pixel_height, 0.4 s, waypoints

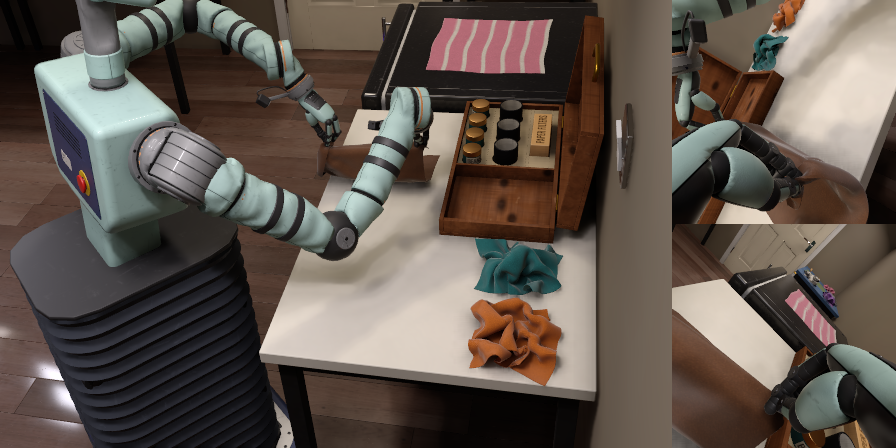R 80 980 1472, 3 99 13, 28 -13 95, 0, tips 12 47 99, 18 36 101, 3 47 106. L -121 981 1519, 3 99 13, -83 -4 55, 0, tips 11 -38 103, 18 -46 106, 4 -43 104. Base. Camera 1087, -6 62 78, 100 10 0

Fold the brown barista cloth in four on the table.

R419142107502500500500t504513491i498492495m501489494 L325138106501500500500t505474485i498522488m500509495
